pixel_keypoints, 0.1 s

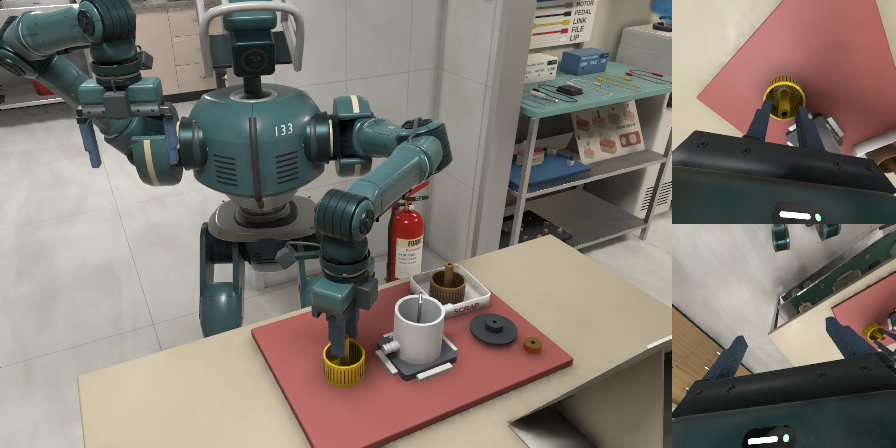R -319 -106 888, 1 87 49, 100 -5 8, 110. L 13 171 832, 1 87 49, 45 -44 78, 34. Base. Camera 642, -1 -87 -49

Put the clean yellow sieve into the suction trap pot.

R284287500 L508569500510664484504676516 B500500500
